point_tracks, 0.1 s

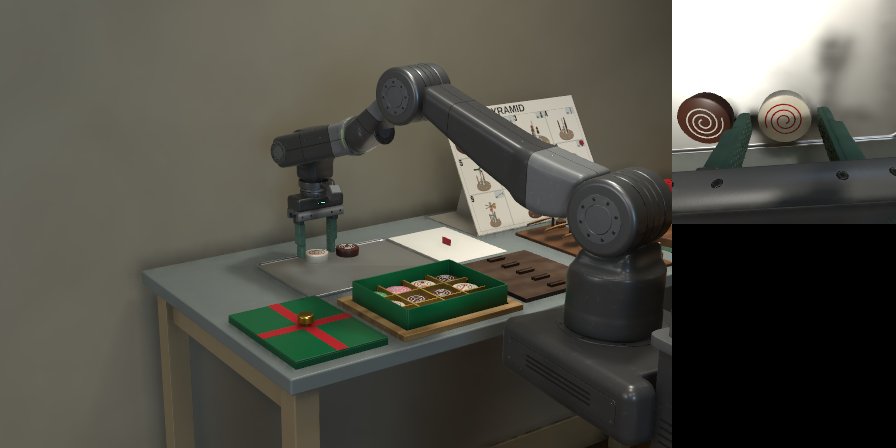R -42 52 2104, 1 96 29, -84 16 -52, 62. Base. Camera 685, -1 -96 -29
0: (314.4, 192.9, 2.069)
1: (331.6, 244.5, 2.125)
2: (298.6, 251.4, 2.083)
base: (0.000, 0.000, 0.000)

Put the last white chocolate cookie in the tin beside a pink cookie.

0: (314.2, 193.5, 2.069)
1: (331.5, 245.0, 2.125)
2: (298.4, 251.9, 2.083)
